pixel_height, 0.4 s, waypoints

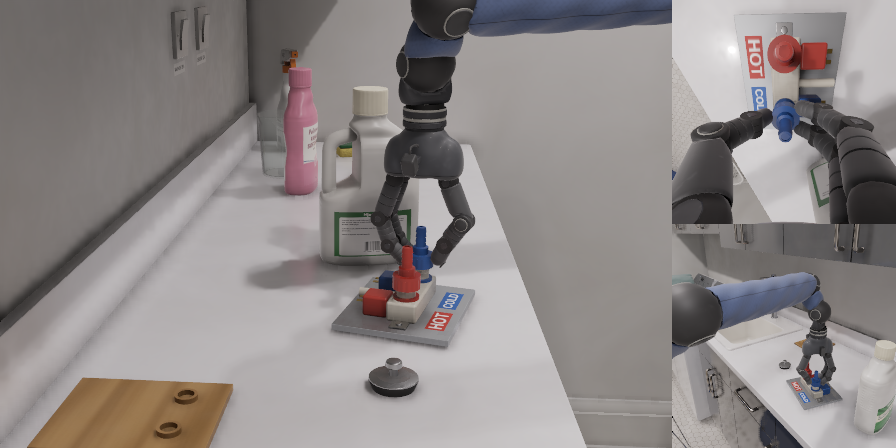R 123 384 1126, 1 100 0, -91 1 41, 27, tips 0 -26 176, 15 23 177, -15 24 178. Base. Camera 469, 0 29 96, 100 0 0

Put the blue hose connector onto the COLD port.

R420250083500554499487t500500500m500500500 B500500500
